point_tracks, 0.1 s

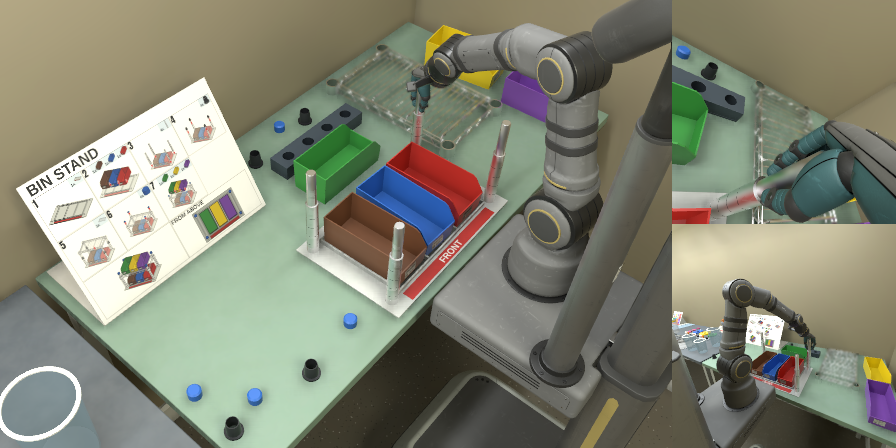R 178 -255 1549, -2 68 73, -25 -71 66, 11, tips 12 27 104, 19 50 107, 3 50 106. Base. Camera 1146, 1 -67 -74
0: (424.7, 55.0, 1.461)
1: (421.1, 107.3, 1.539)
2: (416.4, 98.6, 1.559)
3: (0.012, 0.027, 0.104)
4: (0.019, 0.050, 0.107)
5: (0.003, 0.050, 0.106)
base: (0.000, 0.000, 0.000)

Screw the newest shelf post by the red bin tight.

0: (424.6, 54.7, 1.461)
1: (418.4, 105.2, 1.543)
2: (420.1, 99.4, 1.556)
3: (0.016, 0.040, 0.100)
4: (0.017, 0.036, 0.102)
5: (0.003, 0.043, 0.103)
